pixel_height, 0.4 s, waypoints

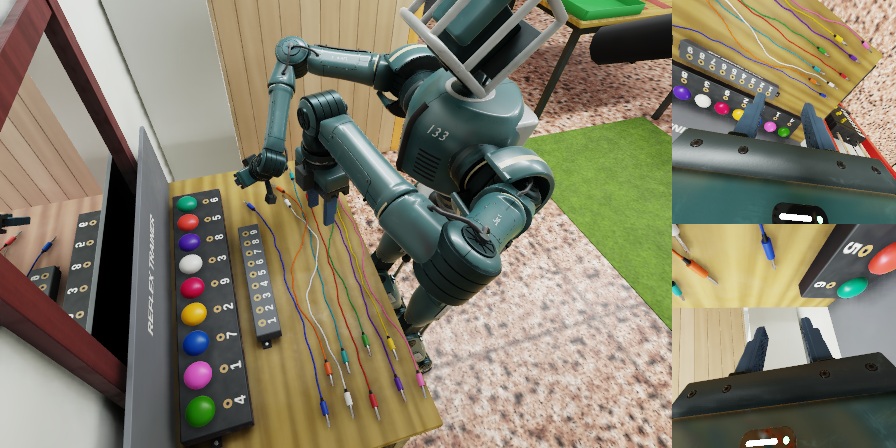R -252 785 840, -50 71 50, -72 -1 -70, 43. L -18 549 500, -2 100 -6, 54 -4 -84, 47. Base. Camera 930, 2 76 65, 100 -2 0

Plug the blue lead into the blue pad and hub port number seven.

R246183119500500500481 L319280326484452504478 B500500500
